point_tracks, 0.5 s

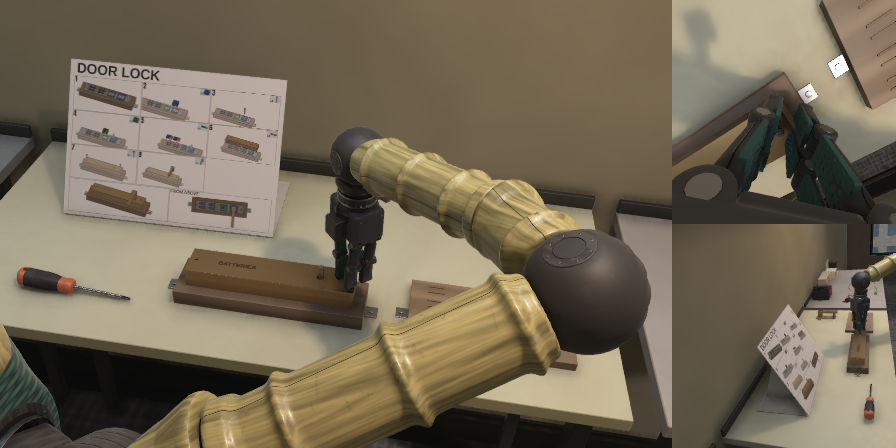R 30 79 1239, -2 78 63, 52 54 -66, 16. Base. Camera 910, 5 -79 -62
0: (355.6, 213.6, 1.164)
1: (347.1, 263.6, 1.250)
2: (358.4, 276.0, 1.227)
base: (0.000, 0.000, 0.000)

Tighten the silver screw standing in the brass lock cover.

0: (349.9, 211.9, 1.168)
1: (335.9, 267.2, 1.243)
2: (357.0, 267.7, 1.244)
